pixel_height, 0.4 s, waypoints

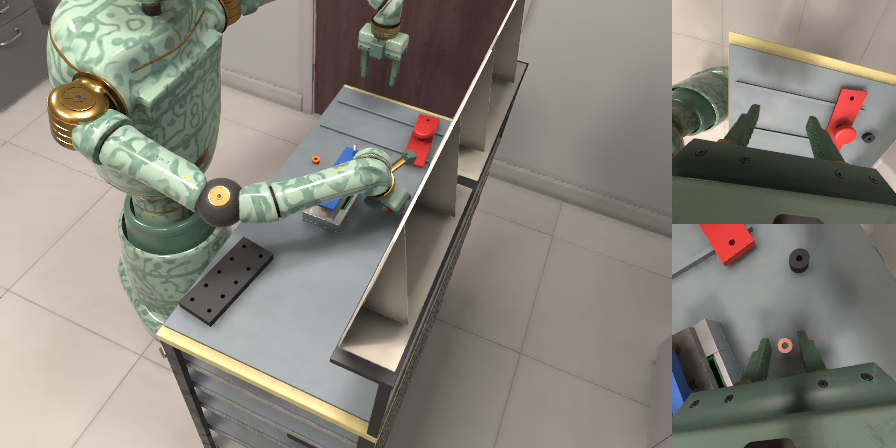R 168 958 852, 32 87 39, 77 0 -64, 38. L 146 855 1187, -1 100 -1, 91 1 -42, 65. Base. Camera 984, 3 77 63, 100 -4 0

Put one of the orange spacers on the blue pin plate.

R390203024500500500478 L378075129 B500500500
